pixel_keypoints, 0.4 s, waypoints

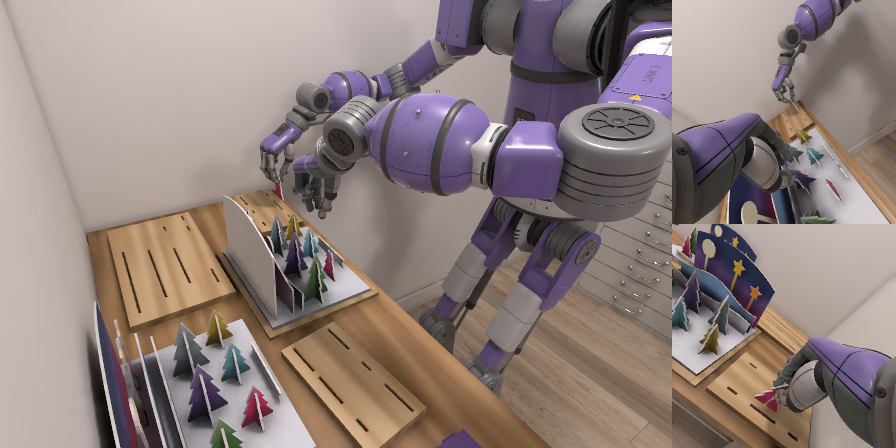R -150 -120 1033, -10 88 47, -79 22 -57, 0, tips 15 39 123, 23 53 125, 6 52 125, -10 40 64. L -32 -30 732, -8 81 58, 53 53 -66, 13, tips 15 -33 124, 23 -61 126, 6 -61 126, -10 -40 66. Base. Camera 1337, 3 -86 -52

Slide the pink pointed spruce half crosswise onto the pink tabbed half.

R450351436451423440446426436t501512496i499494498m500493497r500500496 L533394388531501398519485401t500500500i500500500m500500500r500500500 B500500500
